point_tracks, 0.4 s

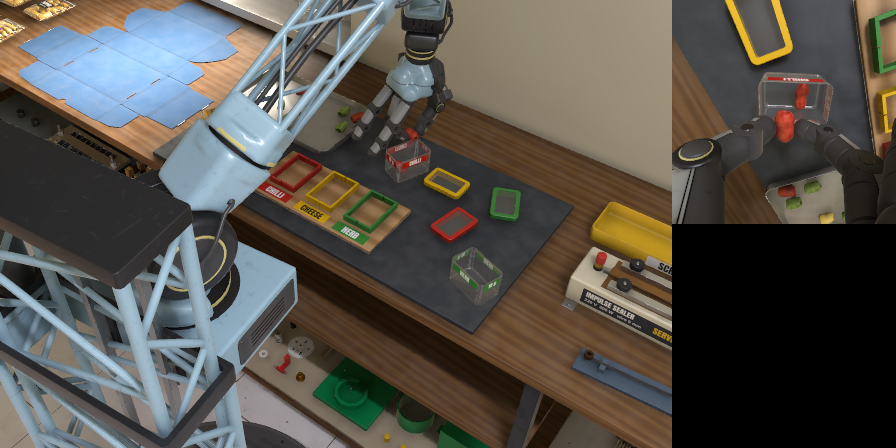R 162 -202 1634, -2 72 69, -87 33 -36, 17, tips 0 -20 176, 30 114 166, 0 20 178, -30 117 163. Base. Camera 1119, 0 -71 -70
0: (416.3, 80.3, 1.551)
1: (418.2, 125.7, 1.641)
2: (403.9, 130.6, 1.627)
3: (0.000, -0.020, 0.176)
4: (0.030, 0.114, 0.166)
5: (0.000, 0.020, 0.178)
6: (-0.030, 0.117, 0.163)
base: (0.000, 0.000, 0.000)

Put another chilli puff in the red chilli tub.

0: (421.1, 87.6, 1.557)
1: (420.1, 133.3, 1.644)
2: (411.7, 136.3, 1.636)
3: (0.000, -0.018, 0.175)
4: (0.030, 0.120, 0.161)
5: (0.000, 0.017, 0.177)
6: (-0.030, 0.116, 0.164)
